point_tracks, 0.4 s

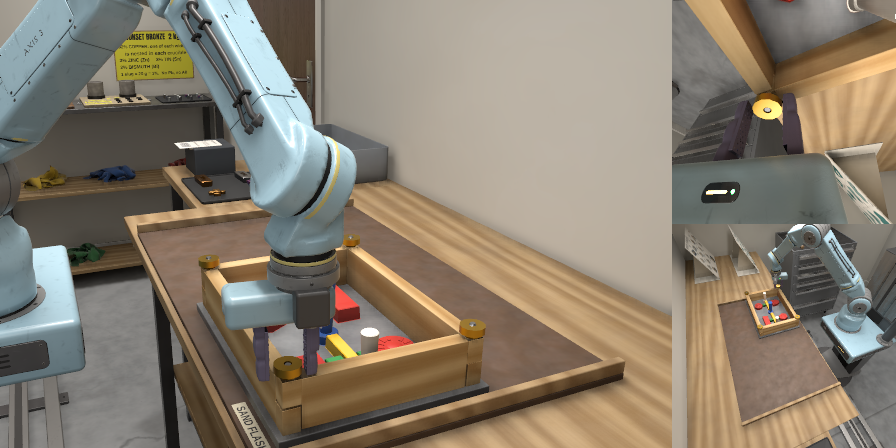R -32 139 670, -1 95 32, 97 -8 25, 36. Base. Camera 445, 1 -95 -32
0: (302.2, 249.3, 0.631)
1: (275.9, 364.0, 0.663)
2: (330.5, 356.7, 0.677)
base: (0.000, 0.000, 0.000)

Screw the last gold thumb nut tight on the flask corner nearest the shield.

0: (292.8, 244.9, 0.642)
1: (281.3, 367.6, 0.656)
2: (306.0, 341.9, 0.705)
